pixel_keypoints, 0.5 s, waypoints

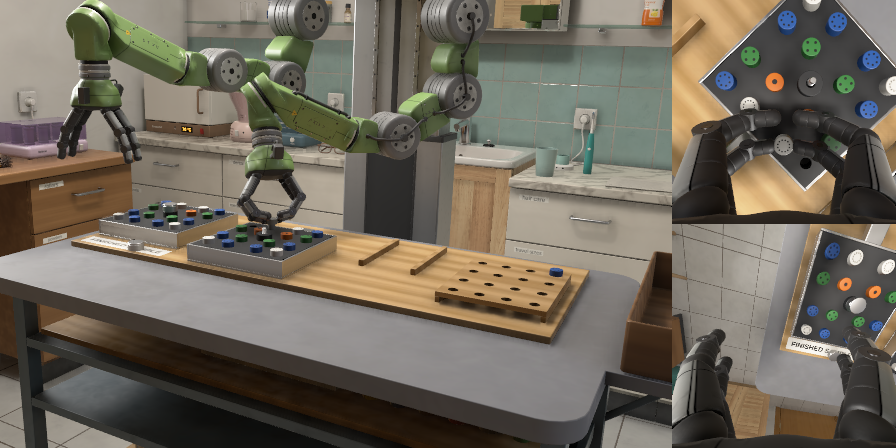R -479 -142 1428, -3 97 24, 97 8 -21, 126, tips 18 -74 147, 18 74 147, -18 74 147, -18 -74 147. L -119 -2 1357, 9 99 -13, -95 5 -30, 10, tips 18 16 129, 18 -11 128, -18 -17 130, -18 17 130. Base. Camera 390, 3 -97 -24

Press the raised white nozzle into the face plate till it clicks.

R261304500 L432408500426499498449497502t500505501i500490503m500495501r500505500 B500500500
